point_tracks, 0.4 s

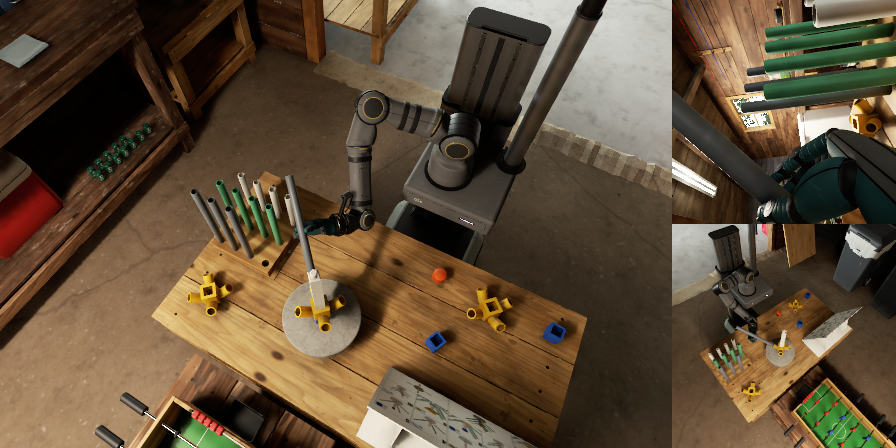R -87 16 1105, -32 15 -93, -92 16 35, 15, tips 11 25 107, 18 53 106, 2 53 107. Base. Camera 1918, -3 -50 -87
0: (318.2, 222.5, 1.217)
1: (307.5, 228.2, 1.099)
2: (295.4, 230.3, 1.111)
3: (0.011, 0.025, 0.107)
4: (0.018, 0.053, 0.106)
5: (0.002, 0.053, 0.107)
base: (0.000, 0.000, 0.000)

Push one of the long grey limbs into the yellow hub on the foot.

0: (319.3, 226.0, 1.218)
1: (306.1, 232.4, 1.103)
2: (299.1, 233.7, 1.110)
3: (0.012, 0.051, 0.099)
4: (0.017, 0.041, 0.102)
5: (0.003, 0.039, 0.102)
